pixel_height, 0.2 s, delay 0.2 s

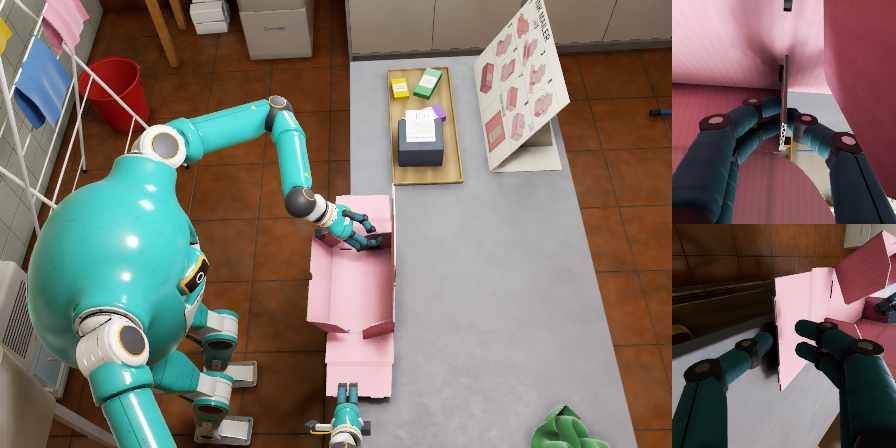R -69 1332 415, 0 70 71, 1 -71 70, 20, tips 0 -19 146, 12 18 147, -12 18 146. L -2 1332 820, 71 71 0, 0 0 100, 0, tips 0 6 145, 12 -8 146, -12 -8 146. Base. Camera 1386, -6 84 54, 100 7 0

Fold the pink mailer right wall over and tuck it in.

R332398052519503500552t500472500i500528500m500528500 L374237053500500500500t500478487i500517492m500518491 B500500500
